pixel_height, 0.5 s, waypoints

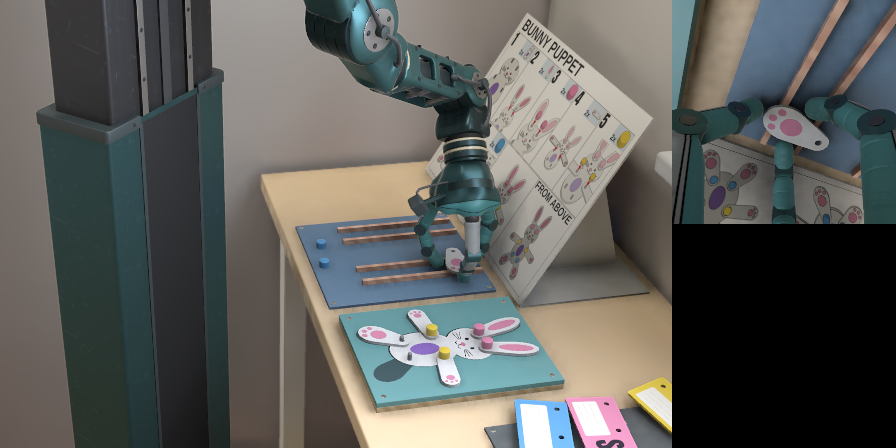R 197 813 1369, 0 100 0, -17 0 99, 42, tips 0 -29 152, 26 15 152, -26 15 152. Base. Camera 831, 1 48 88, 100 -3 0

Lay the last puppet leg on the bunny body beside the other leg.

R458261017501501501478t500506500i494497499m506496499 B500500500
